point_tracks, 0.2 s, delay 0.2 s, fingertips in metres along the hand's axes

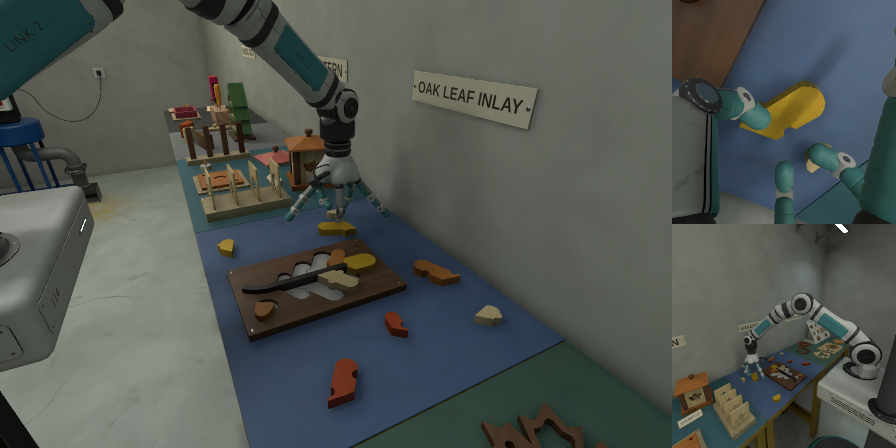R 3 -25 861, 0 88 48, -10 -48 87, 46, tips 0 -31 133, 113 -36 129, 18 25 133, -18 25 132, -112 -36 130. Base. Camera 439, -1 -88 -48
0: (336.4, 165.0, 0.804)
1: (337.7, 219.0, 0.833)
2: (334.9, 206.6, 0.890)
3 thumb: (0.000, -0.031, 0.133)
4 index: (0.113, -0.036, 0.129)
5 middle: (0.018, 0.025, 0.133)
6 ring: (-0.018, 0.025, 0.132)
7 little: (-0.112, -0.036, 0.130)
base: (0.000, 0.000, 0.000)

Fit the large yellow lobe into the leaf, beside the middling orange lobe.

0: (336.3, 175.2, 0.815)
1: (338.0, 228.2, 0.844)
2: (335.2, 215.3, 0.902)
4 index: (0.113, -0.037, 0.129)
5 middle: (0.018, 0.026, 0.133)
6 ring: (-0.019, 0.026, 0.133)
7 little: (-0.112, -0.037, 0.130)
